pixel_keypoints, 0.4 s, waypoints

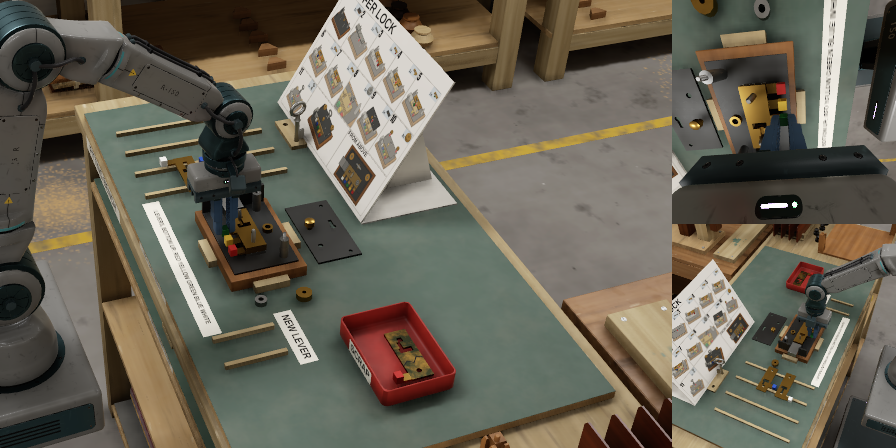R -186 1 1859, -6 79 62, -92 19 -34, 11. Base. Camera 2104, 6 -79 -61

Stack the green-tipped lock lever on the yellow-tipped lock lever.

R388413501401497502375504499 B500500500
